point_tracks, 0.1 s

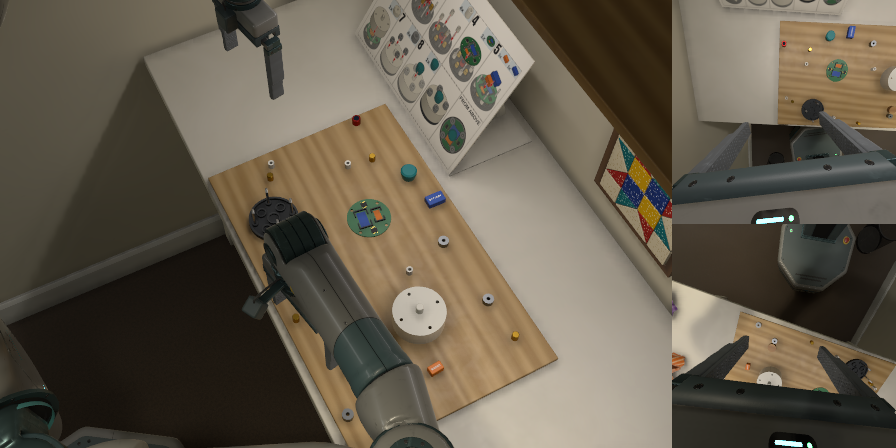R -45 160 1431, 2 52 86, -61 -67 42, 128. L -143 -273 1604, 2 52 86, 61 67 -42, 128. Base. Camera 1534, -2 -52 -86
0: (301.3, 291.4, 1.329)
1: (334.6, 362.1, 1.400)
2: (277.7, 292.8, 1.463)
10: (244.6, 16.2, 1.501)
11: (276.9, 91.5, 1.573)
12: (228.1, 40.0, 1.635)
base: (0.000, 0.000, 0.000)

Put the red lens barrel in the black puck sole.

0: (301.1, 291.2, 1.328)
1: (334.5, 361.9, 1.400)
2: (277.6, 292.7, 1.463)
10: (242.9, 21.1, 1.496)
11: (275.5, 96.5, 1.567)
12: (226.6, 44.6, 1.630)
base: (0.005, 0.005, 0.000)
